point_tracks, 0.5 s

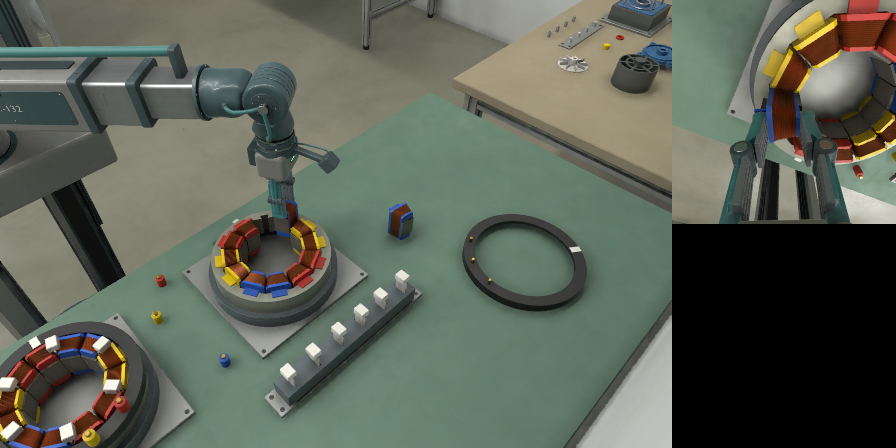R -96 -38 923, 1 69 73, -28 70 -66, 29. Base. Camera 767, -1 -69 -73
0: (276.0, 149.7, 0.836)
1: (286.8, 193.4, 0.939)
2: (277.3, 211.4, 0.907)
base: (0.000, 0.000, 0.000)

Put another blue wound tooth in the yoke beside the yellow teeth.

0: (277.4, 160.5, 0.853)
1: (285.3, 207.2, 0.947)
2: (281.3, 214.9, 0.933)
